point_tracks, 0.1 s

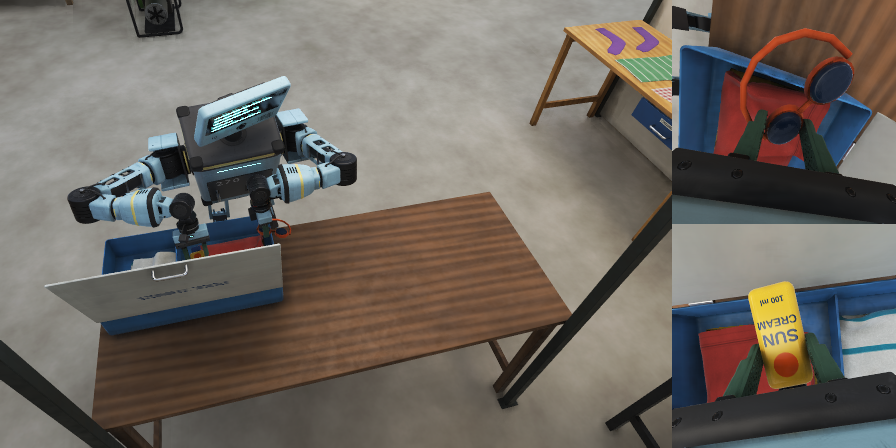R -474 125 1548, 11 88 46, -94 25 -24, 50. L -261 20 1645, -2 66 75, 34 71 -61, 39. Base. Camera 1488, 3 -66 -75
0: (188.5, 228.9, 1.492)
1: (207.7, 256.6, 1.556)
2: (187.3, 262.0, 1.539)
10: (260.3, 205.9, 1.554)
11: (265.7, 234.3, 1.626)
12: (261.8, 222.6, 1.663)
base: (0.000, 0.000, 0.000)

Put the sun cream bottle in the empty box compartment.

0: (188.8, 228.7, 1.492)
1: (207.4, 256.6, 1.556)
2: (188.1, 261.6, 1.539)
10: (260.6, 205.7, 1.554)
11: (265.8, 233.7, 1.628)
12: (262.1, 222.9, 1.662)
base: (-0.006, -0.034, -0.011)
